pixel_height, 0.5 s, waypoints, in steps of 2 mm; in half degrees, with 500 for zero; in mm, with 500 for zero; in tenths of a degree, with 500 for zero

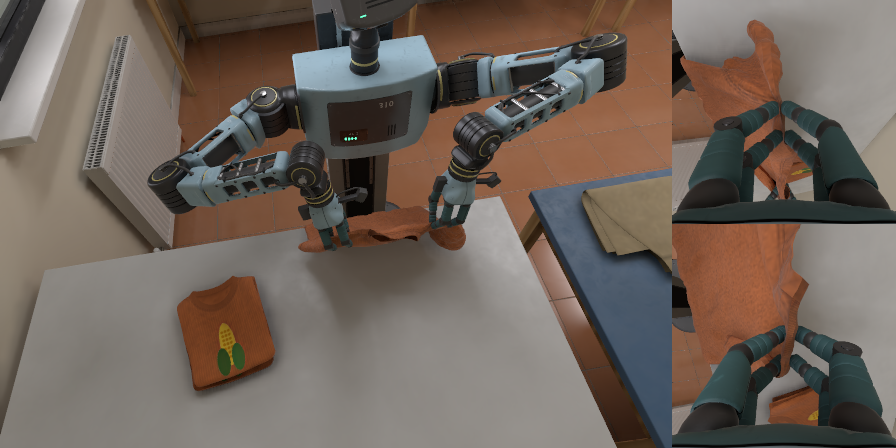R -41 772 445, 23 96 -18, 10 -20 -97, 0, tips 19 -1 131, 19 15 130, -19 12 131, -19 -3 131. L 188 762 479, -17 96 -22, 18 -19 -97, 0, tips 19 4 132, 19 -11 132, -19 -8 132, -19 7 132. Base. Camera 1753, -5 84 53, 100 6 0

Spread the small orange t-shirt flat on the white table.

R339238491500500500500t500526481i500461474m500460472r500536468 L441220496500500500500t499471480i500541469m500541467r500460468 B499500500
